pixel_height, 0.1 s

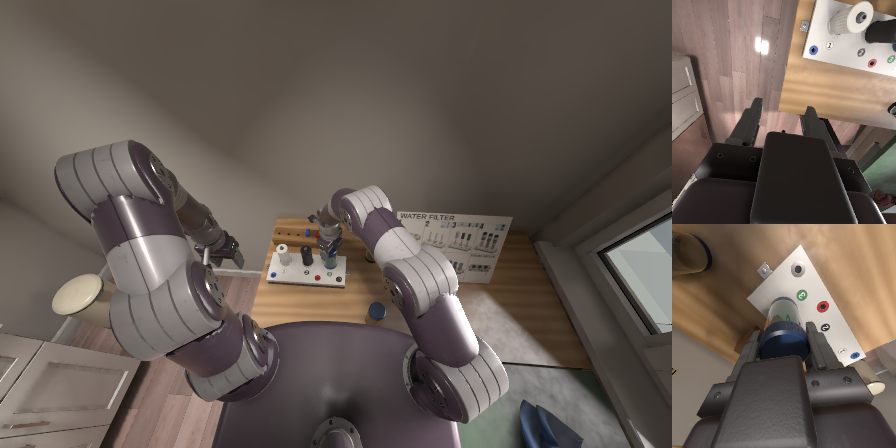R -22 800 453, 0 100 0, -55 0 -84, 60. L -330 663 337, 0 100 1, 100 1 -7, 60. Base. Camera 945, 0 81 59, 100 0 0

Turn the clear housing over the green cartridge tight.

R329251144501489500512 L229261282 B500500500
